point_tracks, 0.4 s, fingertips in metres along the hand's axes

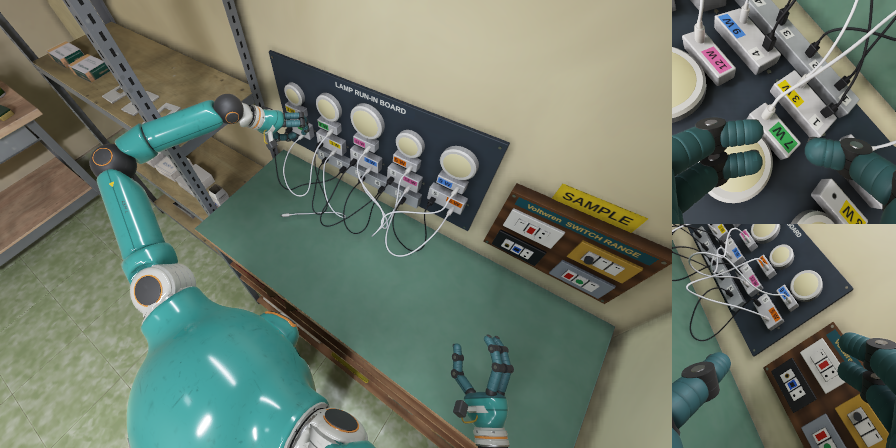R 295 263 720, 1 -87 49, 46 -43 -77, 79, tips 0 -48 146, 12 47 147, -12 48 147. L -105 -273 1012, 69 6 72, -71 26 66, 27, tips 0 22 130, 12 -21 131, -12 -21 131. Base. Camera 1024, -7 -55 -83
0: (485.3, 410.9, 0.661)
1: (456.4, 349.8, 0.759)
2: (492.6, 342.8, 0.682)
3 thumb: (0.000, -0.048, 0.146)
4 index: (0.012, 0.047, 0.147)
5 middle: (-0.012, 0.048, 0.147)
10: (266.2, 120.7, 0.925)
11: (294.9, 135.1, 1.027)
12: (304.9, 128.4, 0.996)
13 thumb: (0.000, 0.022, 0.130)
14 index: (0.012, -0.021, 0.131)
15 middle: (-0.012, -0.021, 0.131)
base: (0.000, 0.000, 0.000)

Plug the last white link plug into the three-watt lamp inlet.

0: (485.1, 411.1, 0.661)
1: (456.1, 350.0, 0.758)
2: (492.6, 342.9, 0.681)
4 index: (0.012, 0.048, 0.147)
5 middle: (-0.012, 0.047, 0.146)
10: (261.7, 147.4, 0.927)
11: (284.3, 157.3, 1.040)
12: (295.4, 150.7, 1.017)
13 thumb: (0.000, 0.022, 0.129)
15 middle: (-0.012, -0.022, 0.131)
